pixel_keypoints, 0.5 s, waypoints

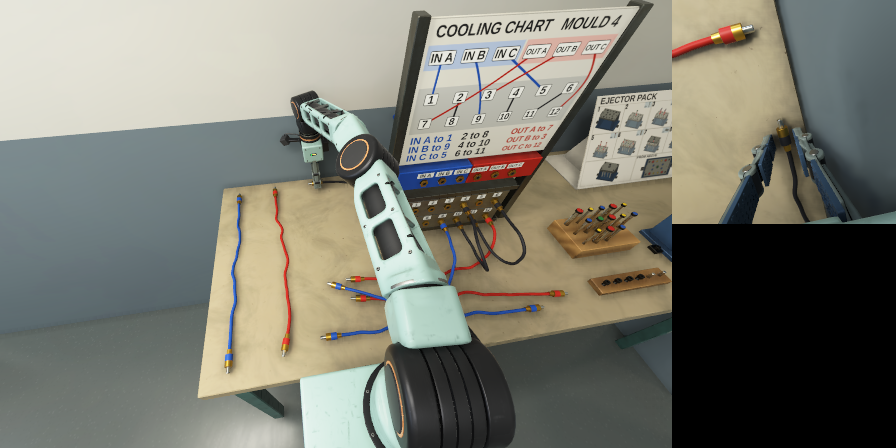R -69 -158 988, 4 57 82, -17 -80 57, 30. Base. Head -9 50. Camera 690, 0 -64 -77

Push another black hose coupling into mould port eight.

R476394503480436512479429494 B500500500
